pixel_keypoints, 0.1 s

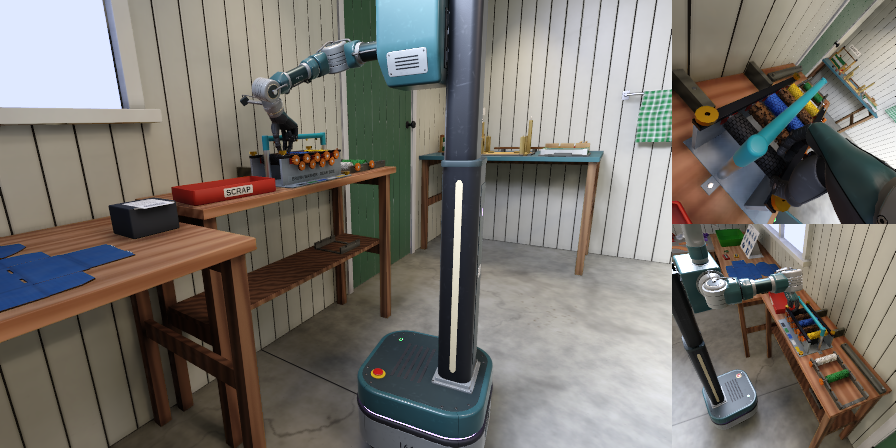R -192 -271 1342, 4 97 24, 37 -24 90, 31, tips 16 26 124, 24 72 125, 6 72 125, -10 40 66, -21 39 59. Base. Camera 1015, -4 -97 -25

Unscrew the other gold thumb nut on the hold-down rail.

R443335481441389478450387486t501496501i500500500m499500499r500500500l500500500 B500500500
